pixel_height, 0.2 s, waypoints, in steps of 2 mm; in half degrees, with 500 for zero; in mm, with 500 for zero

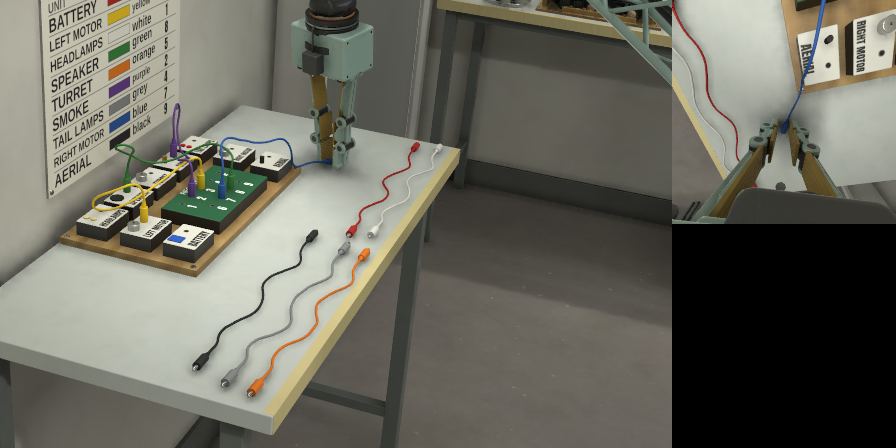R 54 767 1840, 8 99 9, -77 0 64, 23. Camera 1577, 3 44 90, 100 -8 0

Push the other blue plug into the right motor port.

R330150406518505484500
